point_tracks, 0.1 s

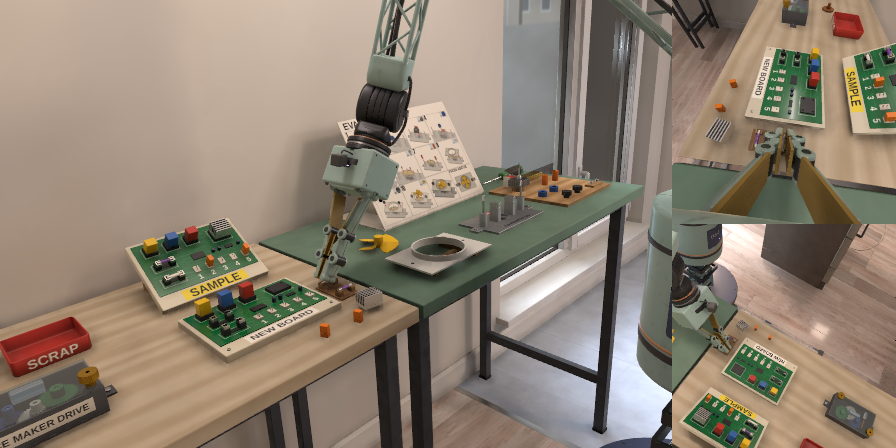R -17 89 1040, -32 95 -6, -66 -18 73, 5. Base. Camera 446, -8 -95 -31
0: (346.0, 210.5, 1.047)
1: (330.3, 270.2, 1.031)
2: (322.1, 267.1, 1.049)
base: (0.000, 0.000, 0.000)

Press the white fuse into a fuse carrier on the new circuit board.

0: (345.6, 206.6, 1.044)
1: (329.2, 266.1, 1.030)
2: (322.5, 263.6, 1.045)
